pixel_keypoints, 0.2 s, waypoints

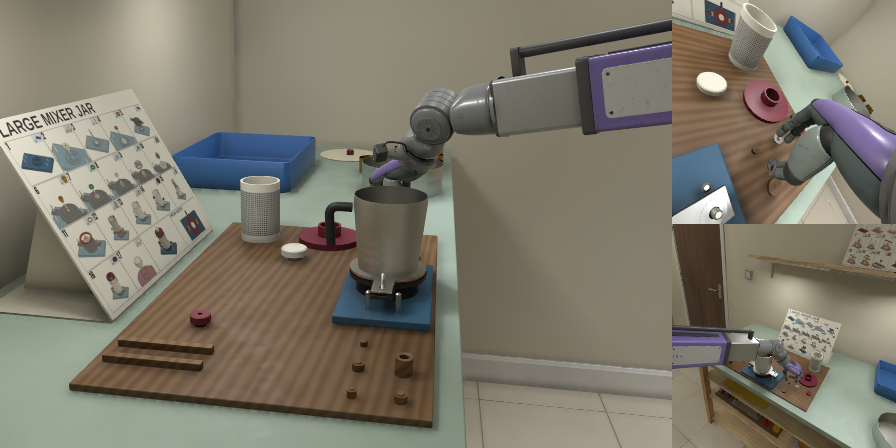R 84 3 1151, -2 96 29, -43 -27 86, 34, tips 15 22 122, 24 71 123, 6 70 123, -8 31 78, -18 32 70. Base. Camera 406, 2 -95 -30

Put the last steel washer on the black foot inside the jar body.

R548398513551506514541494512t500500499i500498500m500498500r500500498l500500500 B500500500
